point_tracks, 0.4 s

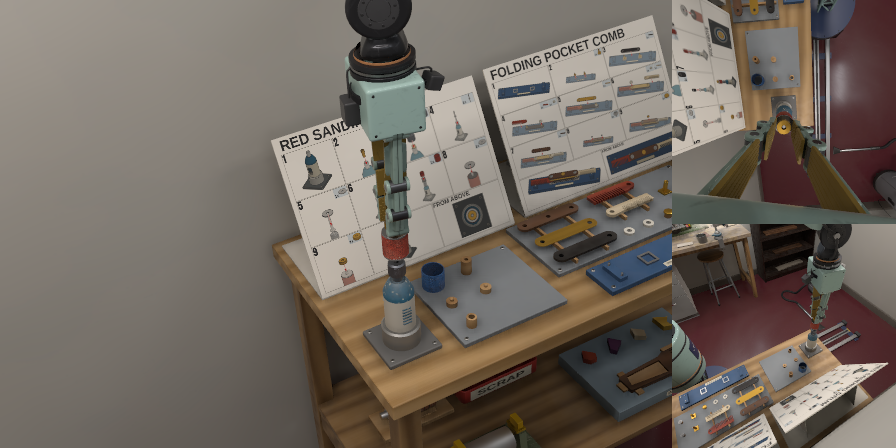R 86 -16 1275, 9 81 58, 24 55 -80, 32. Camera 994, -10 -81 -58
0: (387.1, 143.6, 1.205)
1: (386.9, 203.0, 1.296)
2: (396.8, 221.5, 1.254)

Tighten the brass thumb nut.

0: (387.7, 143.2, 1.205)
1: (385.4, 202.3, 1.297)
2: (399.4, 221.7, 1.253)
